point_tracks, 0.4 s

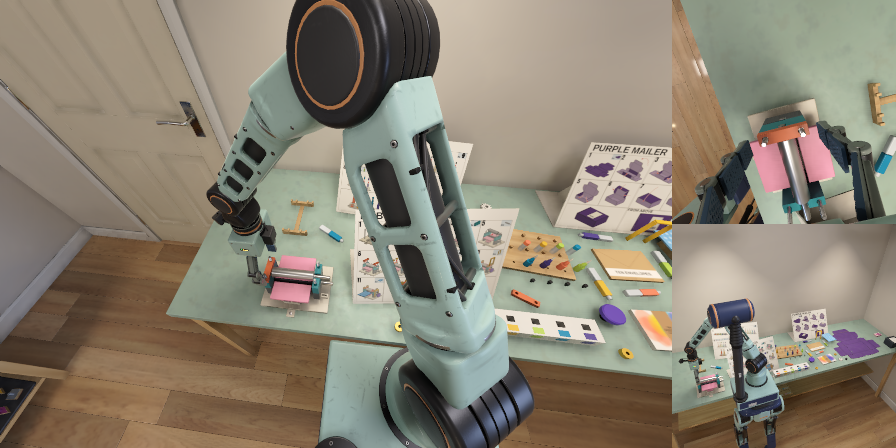R -192 109 690, 0 60 80, 12 -80 59, 94. Base. Head 6 53. Camera 754, 0 -60 -80
0: (254.1, 238.7, 0.594)
1: (259.3, 281.8, 0.656)
2: (271.0, 245.1, 0.724)
base: (0.000, 0.000, 0.000)
head: (0.106, 0.926)

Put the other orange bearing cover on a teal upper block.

0: (250.7, 209.9, 0.511)
1: (255.8, 262.1, 0.574)
2: (271.4, 222.9, 0.641)
